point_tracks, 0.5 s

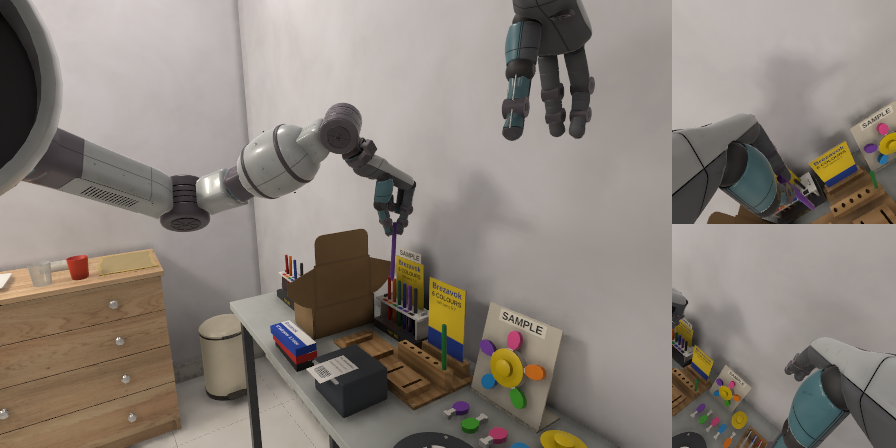R 253 -123 496, 4 98 22, 76 -17 63, 119, tips 21 -14 152, 30 130 154, 6 130 155. L 132 6 909, 5 97 22, -87 15 -47, 0, tips 21 -44 153, 24 -69 155, 9 -55 79. Base. Camera 542, -4 -98 -21
0: (547.7, 17.6, 0.470)
1: (513.2, 124.1, 0.453)
2: (563.1, 122.7, 0.540)
3: (0.021, -0.014, 0.152)
4: (0.030, 0.130, 0.154)
5: (0.006, 0.130, 0.155)
10: (392.8, 172.5, 0.883)
11: (390.1, 226.5, 0.904)
12: (397.2, 225.2, 0.914)
13: (0.021, -0.044, 0.153)
14: (0.024, -0.069, 0.155)
15: (0.009, -0.055, 0.079)
base: (0.000, 0.000, 0.000)

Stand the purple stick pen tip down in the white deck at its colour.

0: (547.3, 17.5, 0.471)
1: (513.0, 123.9, 0.453)
2: (563.0, 122.5, 0.540)
10: (361.2, 138.0, 0.946)
11: (359.2, 189.2, 0.968)
12: (366.2, 188.3, 0.977)
13: (0.022, -0.057, 0.148)
14: (0.027, -0.055, 0.151)
